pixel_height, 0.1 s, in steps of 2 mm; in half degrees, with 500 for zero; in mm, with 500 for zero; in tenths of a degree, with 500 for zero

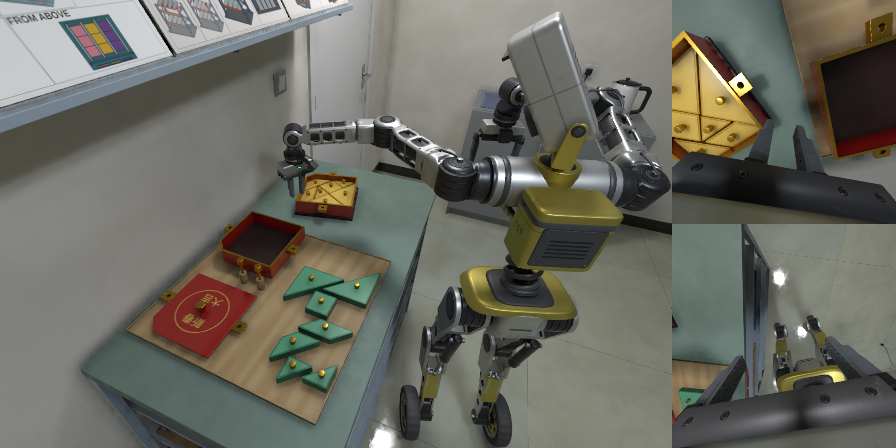R 488 511 972, 0 100 0, 100 0 -6, 110. L -124 674 1028, 0 100 0, -82 0 -57, 28. Base. Camera 1664, 1 62 78, 100 -2 0

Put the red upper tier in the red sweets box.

R491159577 L284195495500465500500 B500500500
